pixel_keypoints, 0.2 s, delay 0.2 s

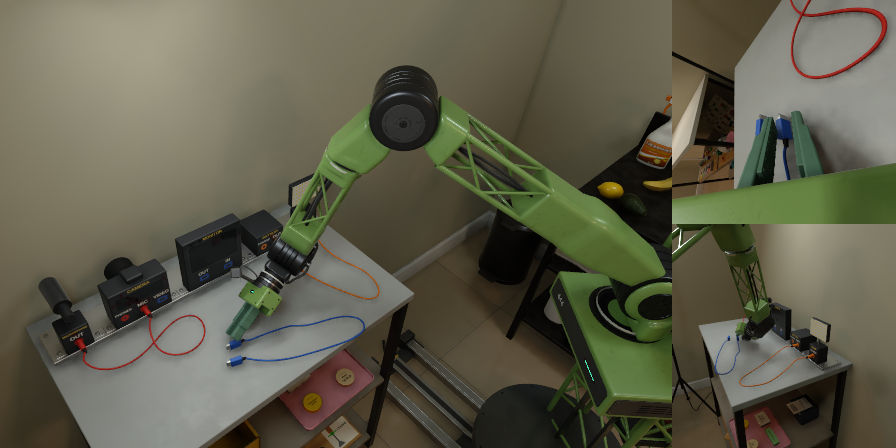R -241 261 1174, -55 80 -24, -52 -11 85, 20. Base. Camera 1000, 7 -76 -65

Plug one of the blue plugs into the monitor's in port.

R427610499400678499394669499
